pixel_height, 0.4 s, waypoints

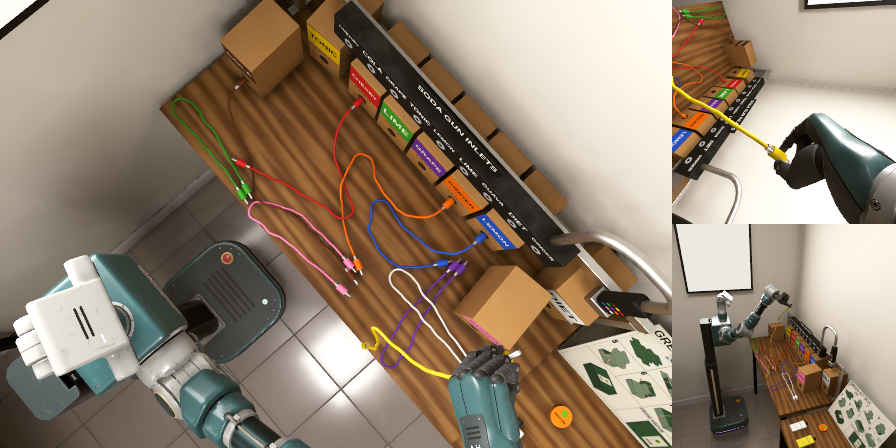R 217 647 -119, 63 62 47, -59 -1 81, 3, tips 14 34 123, 16 60 124, 7 45 62, -10 43 56, -22 42 51. Base. Camera 1338, 1 100 9, 100 -1 0

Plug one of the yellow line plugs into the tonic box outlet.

R520332689500495499497t504529486i506471485m500500500r500500500l501500500
